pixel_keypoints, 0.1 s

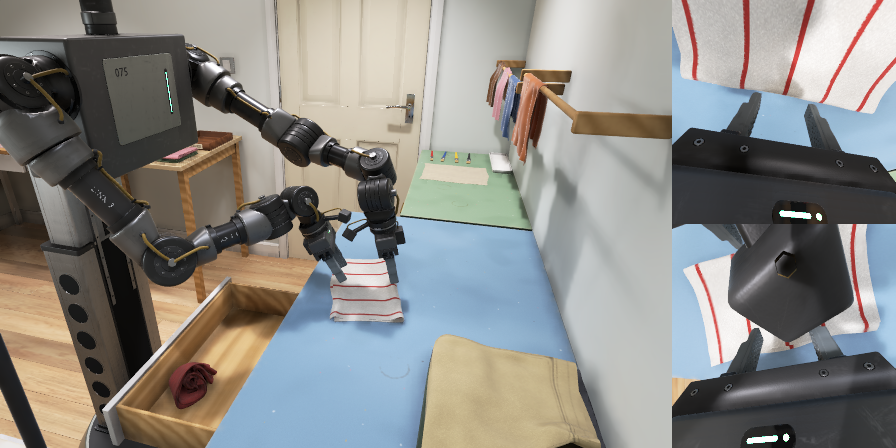R 13 113 1074, 48 80 36, -3 43 -90, 59. L 141 117 1071, 23 88 40, 4 -42 91, 58. Base. Camera 1410, 0 -91 -42

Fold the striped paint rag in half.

R480513503505558503504583503 L545509503553561503555585503 B500500500
